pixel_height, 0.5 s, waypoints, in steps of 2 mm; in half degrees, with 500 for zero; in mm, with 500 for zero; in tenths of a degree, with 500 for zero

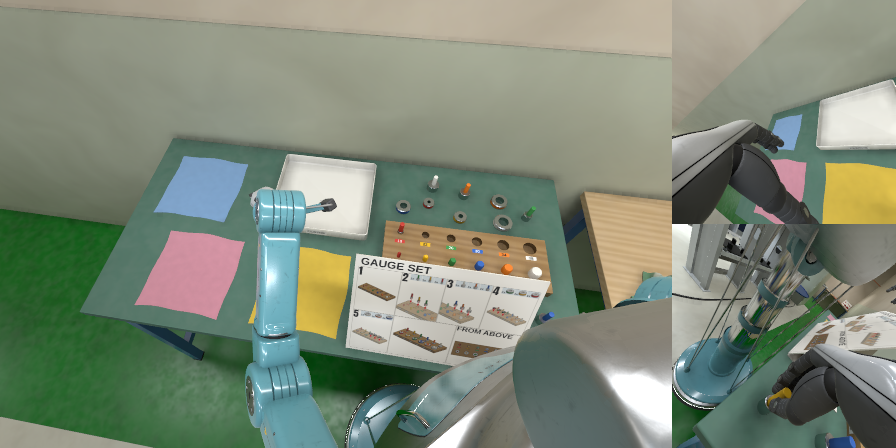R 564 944 148, 0 100 0, -100 0 -1, 5, tips 15 36 124, 22 56 126, 4 57 125. L -137 643 389, 0 100 0, 55 0 -83, 96, tips 15 12 123, 21 -106 124, 4 -106 125. Base. Camera 1834, -2 86 52, 100 2 0

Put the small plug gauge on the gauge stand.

R582366465500500500495t502510497i498494497m500498499 L275224595 B500500500
